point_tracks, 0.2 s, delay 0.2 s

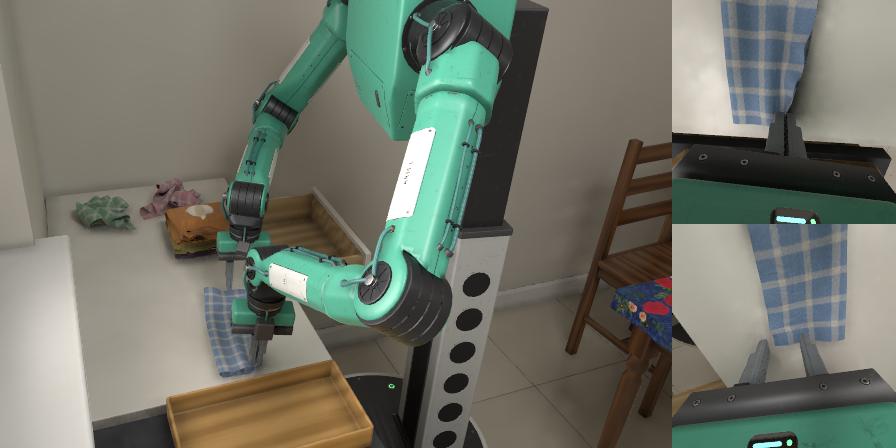R -212 131 1436, -14 88 46, -96 0 -29, 38. L -153 253 1229, -19 87 46, 96 8 26, 2. Base. Camera 1633, 7 -87 -49
0: (243.5, 235.2, 1.381)
1: (252.7, 281.7, 1.445)
2: (226.3, 282.5, 1.428)
10: (263.5, 305.3, 1.174)
11: (260.3, 356.5, 1.232)
12: (248.6, 356.2, 1.226)
base: (0.000, 0.000, 0.000)

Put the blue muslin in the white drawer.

0: (239.5, 237.3, 1.382)
1: (250.7, 283.3, 1.447)
2: (224.5, 285.2, 1.430)
10: (263.6, 305.3, 1.174)
11: (260.3, 356.5, 1.232)
12: (248.8, 356.2, 1.226)
